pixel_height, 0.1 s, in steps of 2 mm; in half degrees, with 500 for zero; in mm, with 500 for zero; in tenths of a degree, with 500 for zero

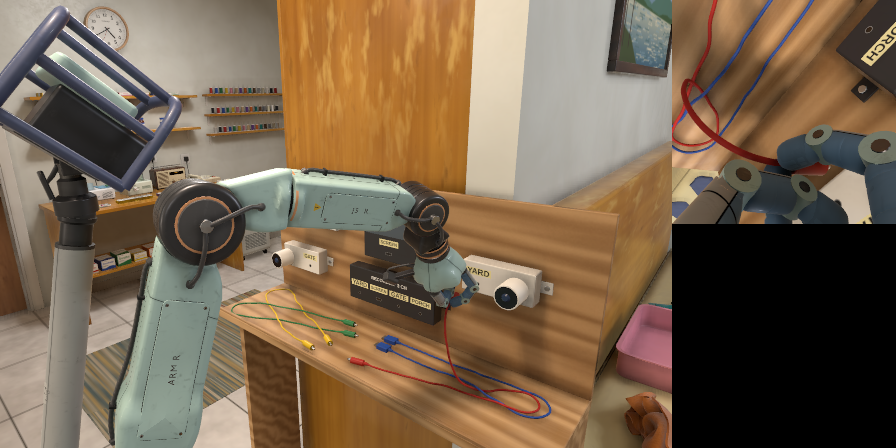R 214 390 783, 34 87 35, 48 -48 73, 14, tips 0 28 102, 8 0 129, -8 0 129. Base. Camera 1393, -1 27 96, 100 3 0

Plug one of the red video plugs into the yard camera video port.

R456301503500512499498t500500499i486500490m515500490
